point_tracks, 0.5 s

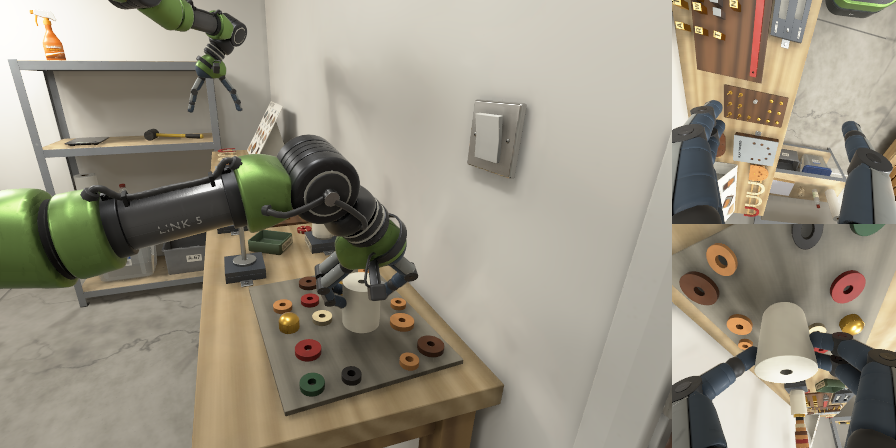R 39 106 557, -4 70 71, -99 6 -12, 47, tips 0 -32 135, 12 32 136, -12 32 136. L -386 -374 1204, 0 93 36, -92 15 -37, 126, tips 0 75 145, 12 -74 147, -12 -74 147. Base. Camera 383, 0 -93 -36
0: (370.3, 239.9, 0.472)
1: (383.5, 292.5, 0.561)
2: (338.7, 296.1, 0.553)
3: (0.000, -0.032, 0.135)
4: (0.012, 0.032, 0.136)
5: (-0.012, 0.032, 0.136)
10: (209.9, 65.4, 1.161)
11: (190.2, 106.7, 1.177)
12: (237.6, 105.4, 1.232)
13: (0.000, 0.075, 0.145)
14: (0.012, -0.074, 0.147)
15: (-0.012, -0.074, 0.147)
base: (0.000, 0.000, 0.000)

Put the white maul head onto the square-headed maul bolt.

0: (319.4, 160.2, 0.502)
1: (332.9, 221.8, 0.592)
2: (299.3, 224.6, 0.583)
3: (0.000, -0.022, 0.132)
4: (0.012, 0.024, 0.134)
5: (-0.012, 0.025, 0.133)
10: (209.6, 65.4, 1.161)
11: (190.0, 106.7, 1.177)
12: (237.3, 105.3, 1.232)
